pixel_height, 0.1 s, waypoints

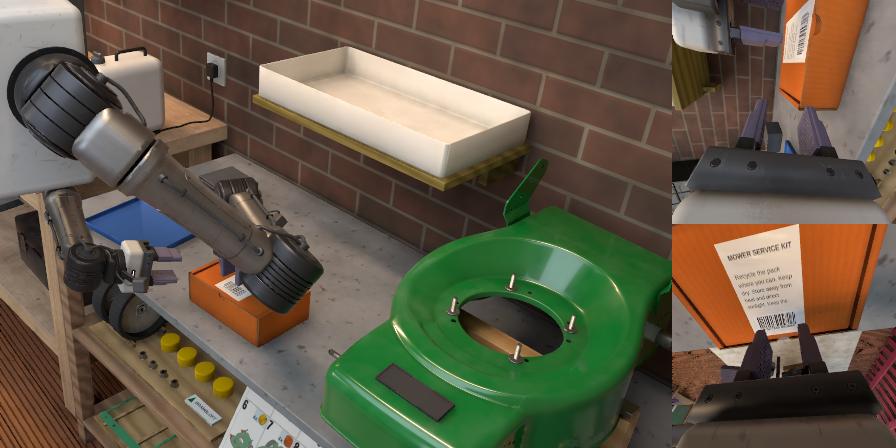R -138 842 1256, 1 100 0, 74 0 -68, 34. L -273 850 1277, 87 21 46, -19 98 -10, 40. Base. Camera 960, 4 49 87, 100 -8 0

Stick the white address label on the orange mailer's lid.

R251262172500500500516 L171265109500499500500 B500500500
